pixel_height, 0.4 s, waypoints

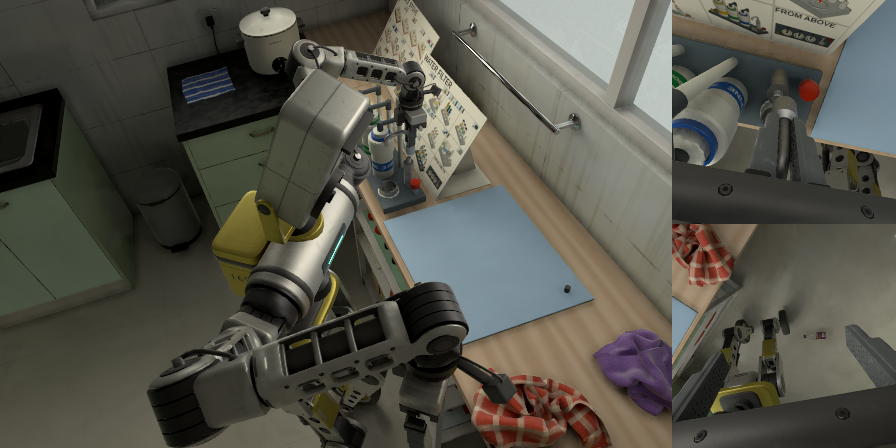R 45 679 286, 0 100 0, -37 0 -93, 110. L 103 949 1175, -3 100 -1, 30 0 -95, 11. Base. Camera 1158, -9 74 67, 99 12 0

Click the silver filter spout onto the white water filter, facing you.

R429399479 L407137210500500501489 B500500500
